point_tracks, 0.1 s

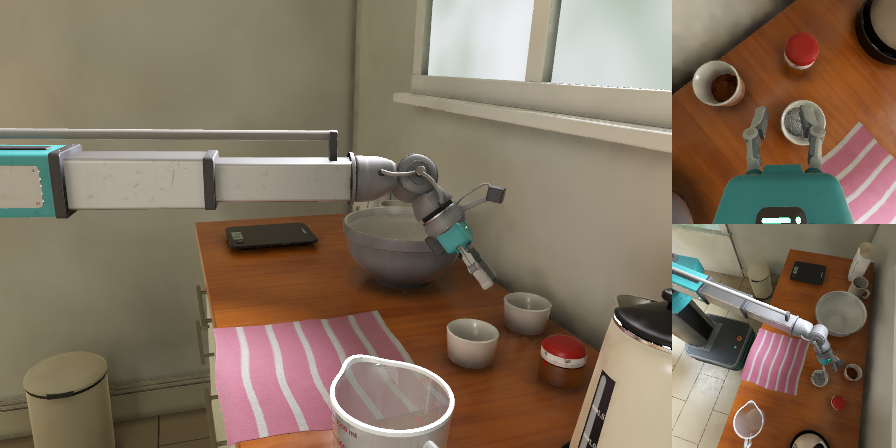R 238 85 856, 59 81 -7, -36 18 -92, 35. Camera 446, 2 -96 -28
0: (440.2, 215.4, 0.865)
1: (487.8, 272.1, 0.881)
2: (484.1, 281.4, 0.831)

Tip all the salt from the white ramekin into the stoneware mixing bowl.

0: (438.0, 229.8, 0.873)
1: (486.4, 285.0, 0.888)
2: (482.6, 295.0, 0.838)
